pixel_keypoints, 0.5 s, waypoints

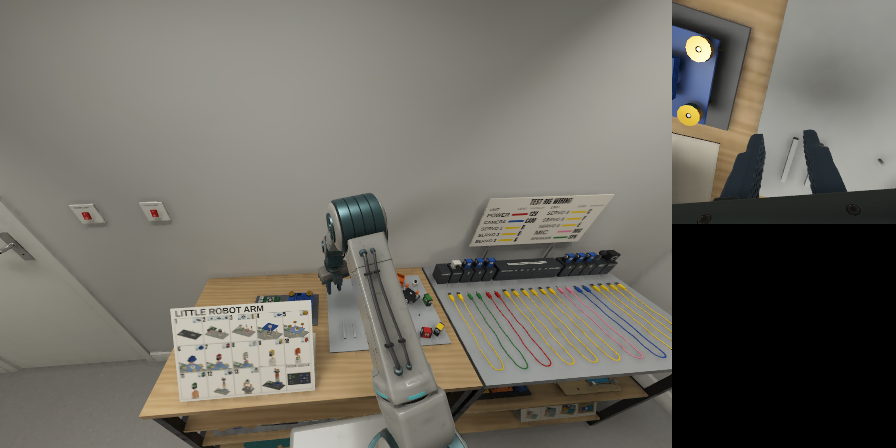R -8 257 885, 0 82 57, 91 -23 33, 32. Base. Camera 858, 0 -82 -57

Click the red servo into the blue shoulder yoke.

R551578463544617455550603476 B500500500
